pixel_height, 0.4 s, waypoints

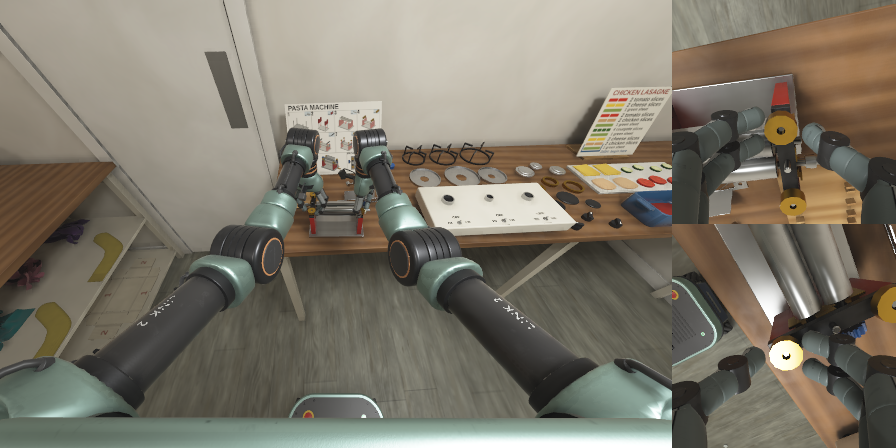R 83 539 529, 0 100 0, 41 0 91, 27, tips 0 -23 145, 12 22 147, -12 22 146. L -83 538 532, -1 100 0, -98 -1 18, 28, tips 0 23 145, 12 -22 146, -12 -22 147. Base. Head 0 49. Camera 671, 0 76 65, 100 0 0

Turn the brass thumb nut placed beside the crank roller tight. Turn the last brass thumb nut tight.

R361208132500392500501t500500500i500500500m500500500 L310208132500392499501t500501500i500500500m500500500 B500500500 E500500
